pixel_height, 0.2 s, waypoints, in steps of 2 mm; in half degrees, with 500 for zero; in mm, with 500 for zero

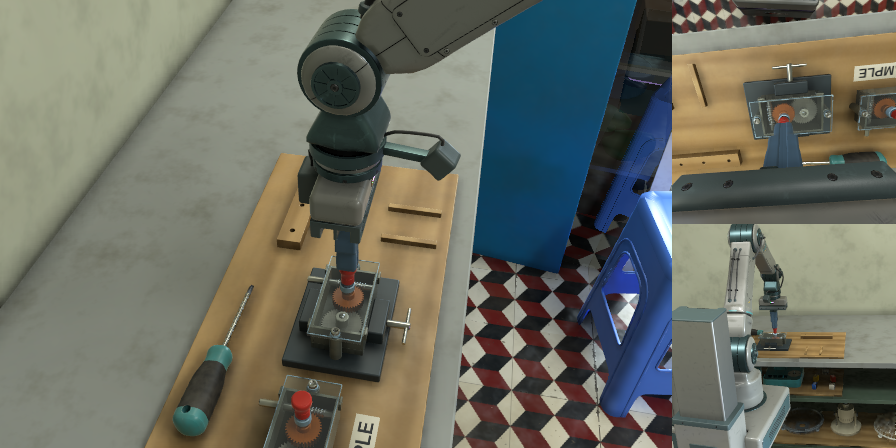R 6 513 520, 0 100 -1, -22 -1 -98, 0. Camera 1438, -1 67 74, 100 1 0

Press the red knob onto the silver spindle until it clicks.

R346263458500500500500
